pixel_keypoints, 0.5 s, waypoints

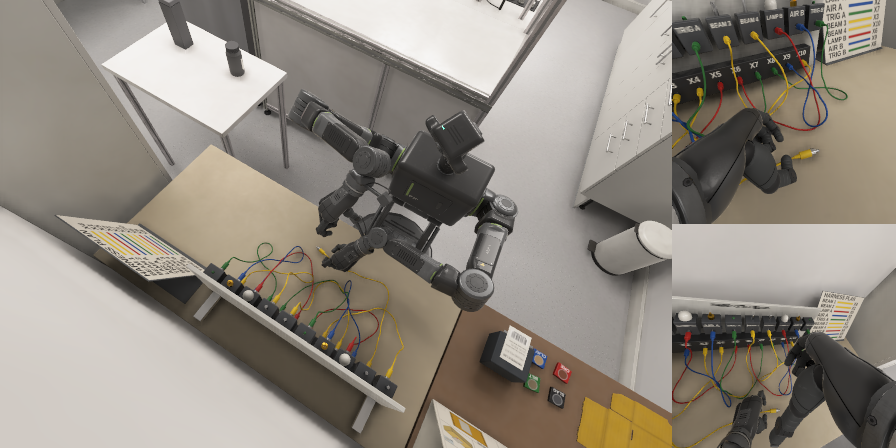R 1 24 863, 2 65 76, -91 32 -25, 67, tips 0 -27 114, 17 67 108, 6 43 74, -10 41 66, -21 39 59. L -25 112 1133, -48 5 87, 63 -67 39, 12, tips 17 -28 107, 17 -66 108, 6 -43 74, -10 -40 66, -21 -39 59. Base. Camera 1105, 9 -44 -89

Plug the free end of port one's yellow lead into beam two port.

R498465500512505499486518501t499500500i500500500m500500500r500500500l500500499 L499545544488536543480547540t500500500i500500500m500499500r500501499l500500499 B500500500
